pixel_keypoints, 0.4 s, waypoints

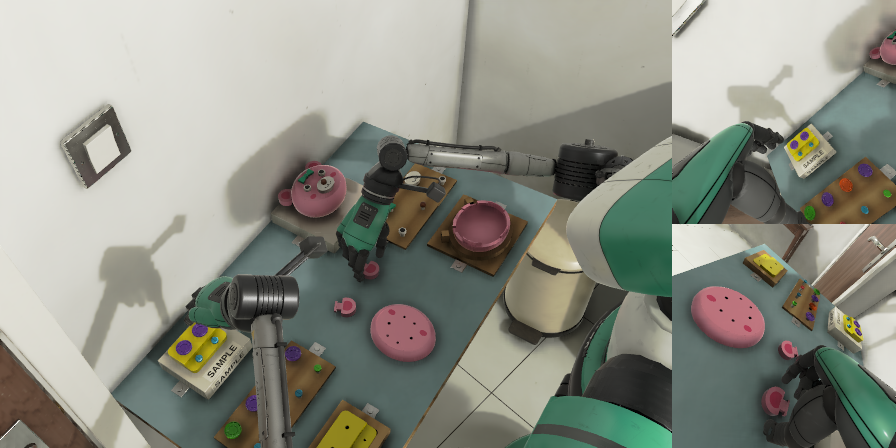R 64 75 1258, 8 64 77, -58 65 -49, 32, tips 15 15 124, 15 80 126, 6 43 74, -10 41 66, -22 39 60. L -136 148 956, 7 64 77, 76 47 -46, 96, tips 15 12 123, 21 -106 124, 4 -106 125, -13 -107 122, -28 -104 102. Base. Camera 1044, -7 -64 -77

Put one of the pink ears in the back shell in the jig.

R530502506540548506525576506t500500500i500500500m500501500r499499500l500500500 L388581500433687500377622499 B500500500
